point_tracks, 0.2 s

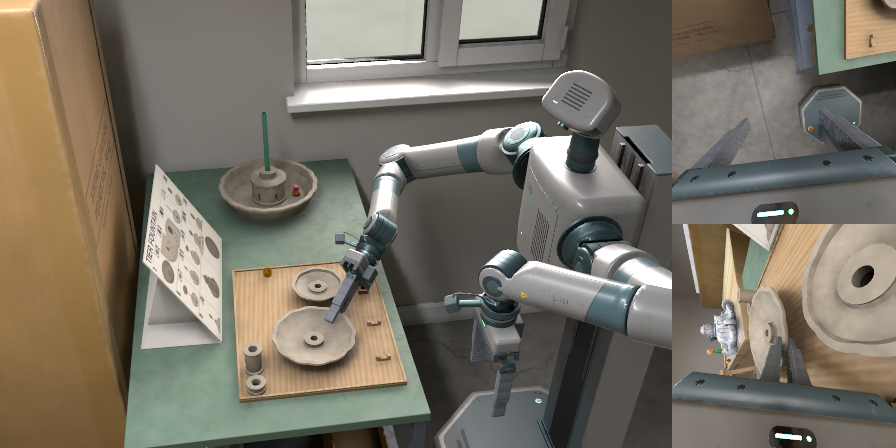R -10 232 1891, -47 83 -28, 29 45 85, 10. L 286 298 1460, 0 81 58, -12 -58 81, 128. Base. Camera 1321, 0 -82 -58
0: (353.8, 276.0, 1.925)
1: (329.0, 315.7, 1.878)
2: (332.6, 319.9, 1.903)
10: (494.0, 334.3, 1.390)
11: (475.7, 352.9, 1.520)
12: (497.8, 411.1, 1.400)
base: (0.000, 0.000, 0.000)

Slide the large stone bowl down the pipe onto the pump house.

0: (353.9, 276.5, 1.925)
1: (329.7, 316.9, 1.882)
2: (332.0, 319.7, 1.899)
10: (494.1, 334.4, 1.390)
11: (475.7, 353.0, 1.519)
12: (497.8, 411.2, 1.400)
